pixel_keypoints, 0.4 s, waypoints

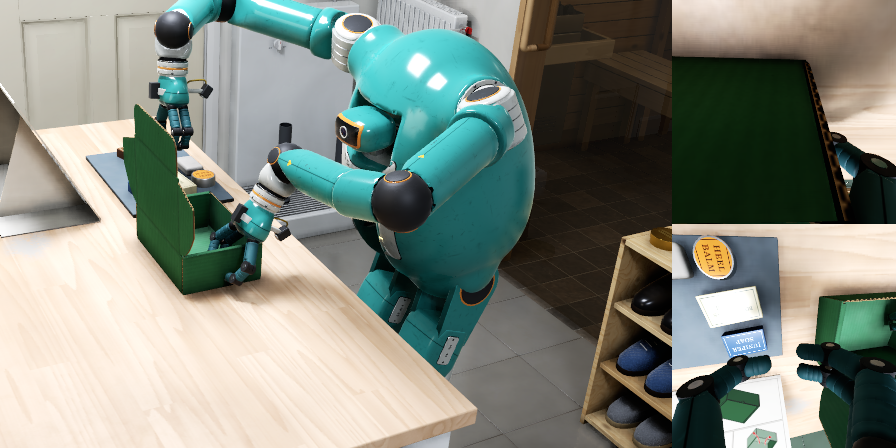R -330 -149 1971, -7 96 25, 52 25 -82, 24, tips 0 -21 129, 12 20 131, -12 20 131. L -205 93 1765, -51 85 11, 49 39 -78, 33, tips 0 26 129, 12 -24 131, -12 -24 130. Base. Camera 900, 7 -89 -44

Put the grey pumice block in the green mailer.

R336297500330384501340390499t500500500i500500500m500500500 L413404458398509466383490469t500501500i500500500m500500500 B500500500
